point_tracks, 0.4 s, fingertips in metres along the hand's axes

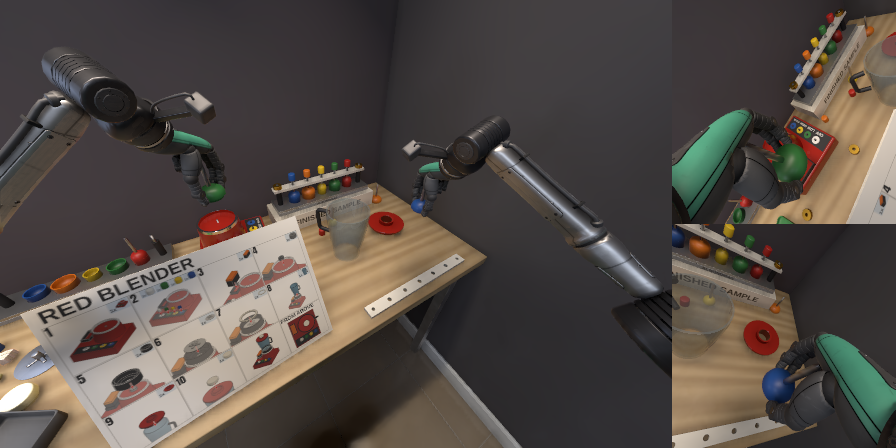R 215 -48 562, -1 78 63, 1 -63 78, 38, tips 15 19 124, 24 73 126, 6 72 125, -10 42 56, -22 41 51. L -251 -67 450, 0 77 63, 0 63 -77, 43, tips 15 -15 124, 24 -73 125, 6 -73 126, -10 -43 56, -22 -41 51. Base. Head 0 36. Camera 575, 0 -78 -63
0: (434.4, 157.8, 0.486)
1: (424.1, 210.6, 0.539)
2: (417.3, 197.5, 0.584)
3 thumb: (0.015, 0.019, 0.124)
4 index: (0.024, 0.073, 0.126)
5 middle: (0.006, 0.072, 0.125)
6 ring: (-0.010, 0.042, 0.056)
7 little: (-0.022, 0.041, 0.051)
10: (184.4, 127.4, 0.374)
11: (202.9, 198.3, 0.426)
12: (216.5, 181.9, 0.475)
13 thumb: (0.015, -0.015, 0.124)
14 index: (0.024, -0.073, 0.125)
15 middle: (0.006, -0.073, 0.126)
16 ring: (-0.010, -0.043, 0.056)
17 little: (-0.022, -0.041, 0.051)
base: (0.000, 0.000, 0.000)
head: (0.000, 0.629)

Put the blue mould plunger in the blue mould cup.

0: (434.7, 157.6, 0.485)
1: (423.3, 208.8, 0.544)
2: (418.3, 199.0, 0.578)
3 thumb: (0.017, 0.031, 0.122)
4 index: (0.023, 0.065, 0.125)
5 middle: (0.006, 0.068, 0.124)
7 little: (-0.021, 0.041, 0.051)
10: (183.9, 127.2, 0.373)
11: (204.4, 196.1, 0.431)
12: (214.8, 183.6, 0.468)
13 thumb: (0.017, -0.027, 0.123)
14 index: (0.023, -0.068, 0.124)
15 middle: (0.006, -0.067, 0.124)
17 little: (-0.021, -0.041, 0.051)
base: (-0.029, 0.087, 0.004)
head: (-0.003, 0.626)
